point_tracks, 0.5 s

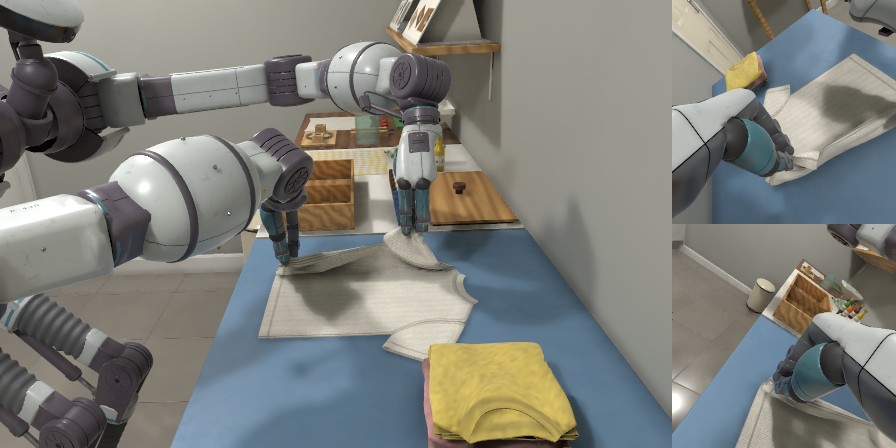R -95 50 1029, 4 87 48, 2 -49 87, 0, tips 21 49 154, 30 61 154, 6 61 155. L 133 -4 993, 5 87 49, 3 -49 87, 0, tips 21 -49 155, 30 -66 156, 6 -63 155. Base. Camera 479, -5 -93 -37
0: (277.2, 191.6, 0.971)
1: (282.7, 253.3, 1.020)
2: (283.8, 247.5, 1.038)
3: (0.021, 0.049, 0.154)
4: (0.030, 0.061, 0.154)
5: (0.006, 0.061, 0.155)
10: (411.2, 158.4, 0.934)
11: (409.4, 218.3, 1.002)
12: (410.4, 223.8, 0.984)
13: (0.021, -0.049, 0.155)
14: (0.030, -0.066, 0.156)
15: (0.006, -0.063, 0.155)
base: (0.000, 0.000, 0.000)

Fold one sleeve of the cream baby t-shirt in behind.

0: (277.6, 192.7, 0.970)
1: (282.6, 255.6, 1.015)
2: (283.8, 250.2, 1.033)
3: (0.023, 0.060, 0.150)
4: (0.029, 0.054, 0.152)
5: (0.006, 0.058, 0.153)
10: (412.4, 165.2, 0.928)
11: (410.4, 225.9, 0.993)
12: (411.4, 231.3, 0.976)
13: (0.022, -0.062, 0.150)
14: (0.030, -0.057, 0.153)
15: (0.006, -0.060, 0.153)
